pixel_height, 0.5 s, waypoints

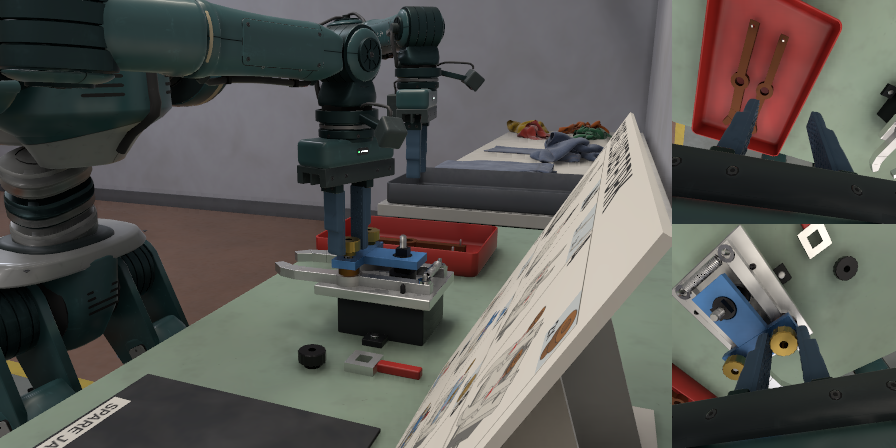R 11 187 680, 0 100 1, -72 0 -69, 27. L 124 142 944, 0 100 0, -28 0 -96, 51. Base. Camera 294, 0 24 97, 100 2 0

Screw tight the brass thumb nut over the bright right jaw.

R347240107499635500490 B500500500
